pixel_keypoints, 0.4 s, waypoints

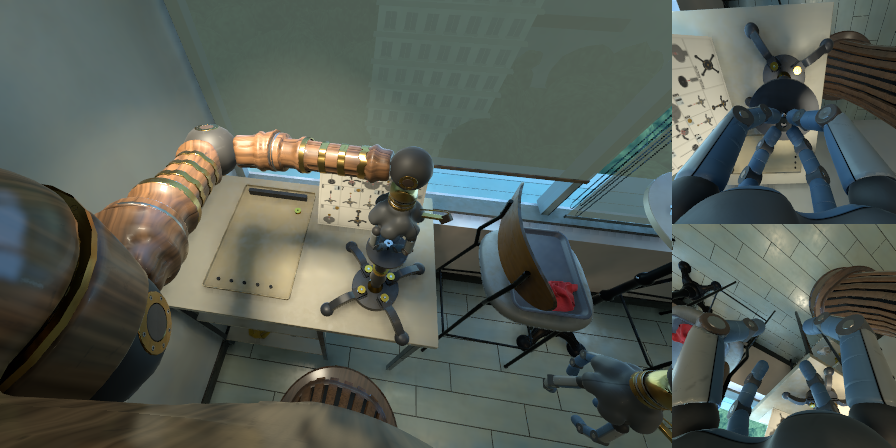R 557 397 663, 0 55 84, -95 -26 17, 80, tips 0 -50 179, 50 0 179, 0 50 179, -50 0 179. L 144 49 781, 0 55 84, 56 69 -46, 19, tips 0 19 178, 20 0 179, 0 -19 178, -18 1 178. Base. Camera 1902, 0 -55 -84

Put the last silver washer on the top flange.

R780749500759764501717743499i500500500m500500500r500500500 L558489504554530508548521499t500495498i491501495m501509496r508499497 B500500500
